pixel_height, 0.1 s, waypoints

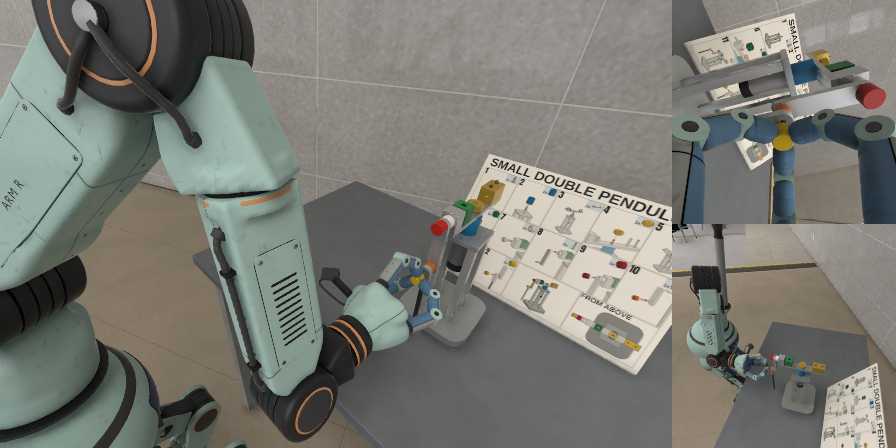R 145 334 359, 71 -4 70, 47 -71 -52, 10, tips 0 -14 131, 11 6 131, -11 6 132. Base. Camera 529, 2 56 83, 100 -4 0

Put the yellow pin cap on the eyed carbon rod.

R419275196499499500490t500512493i485491487m515491487 B500500500
